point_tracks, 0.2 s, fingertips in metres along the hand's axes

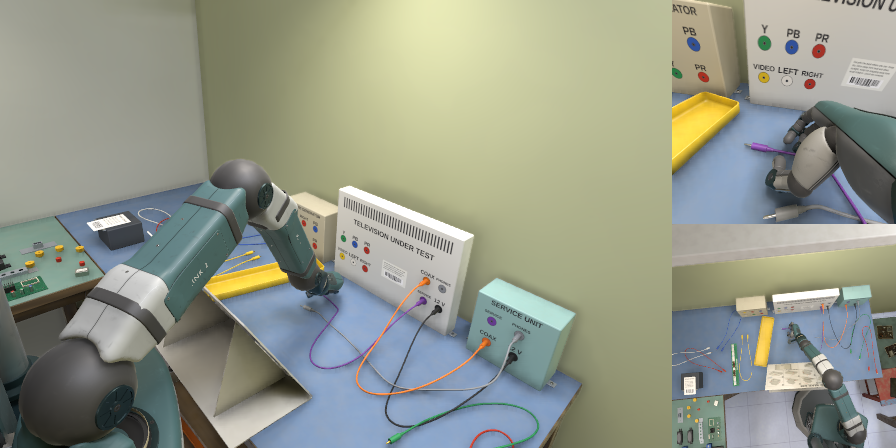R -43 195 1210, -31 53 79, 87 -17 46, 12, tips 17 28 107, 17 67 108, 7 44 75. Base. Camera 720, 5 -90 -43
0: (332.7, 273.2, 1.115)
1: (314.6, 293.5, 1.202)
2: (324.8, 290.7, 1.217)
3 thumb: (0.017, 0.028, 0.107)
4 index: (0.017, 0.067, 0.108)
5 middle: (0.007, 0.044, 0.075)
base: (0.000, 0.000, 0.000)

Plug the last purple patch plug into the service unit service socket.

0: (330.7, 267.9, 1.136)
1: (313.3, 292.1, 1.215)
2: (323.0, 288.7, 1.232)
5 middle: (0.007, 0.043, 0.074)
